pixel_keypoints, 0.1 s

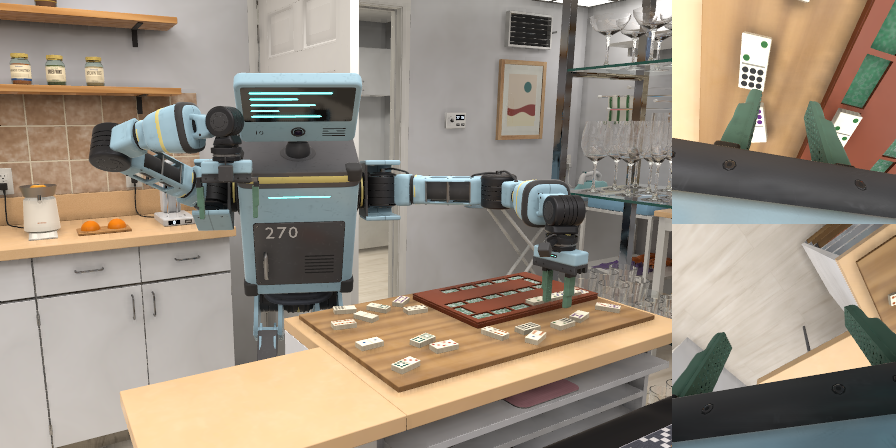R -248 -25 1269, 1 98 18, 99 -3 10, 110. L 511 174 1266, 0 98 19, -52 -16 84, 43. Base. Camera 470, -1 -98 -18

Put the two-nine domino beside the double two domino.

R391405500 L729547477713618478737630477 B500500500
